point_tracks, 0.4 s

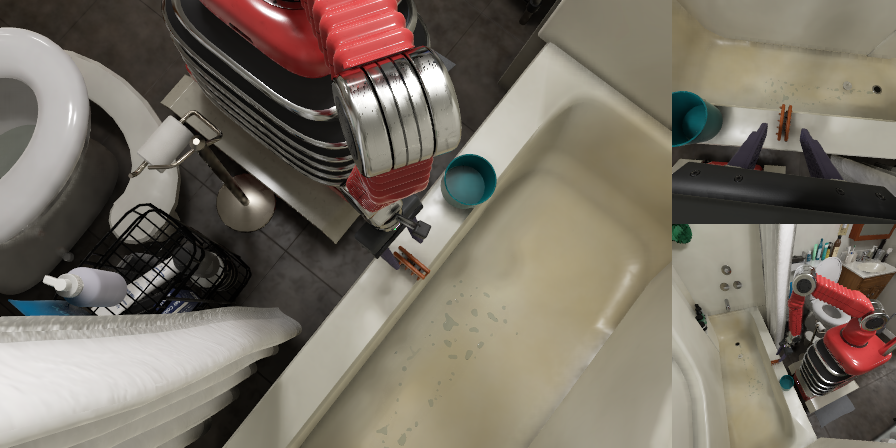R 139 52 1250, 31 40 86, -67 74 -11, 60. Camera 1749, 0 -14 -99
0: (390.5, 225.1, 1.147)
1: (417.3, 234.2, 1.255)
2: (391.1, 263.8, 1.246)

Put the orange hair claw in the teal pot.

0: (396.7, 238.0, 1.187)
1: (421.3, 245.9, 1.295)
2: (397.2, 273.2, 1.287)
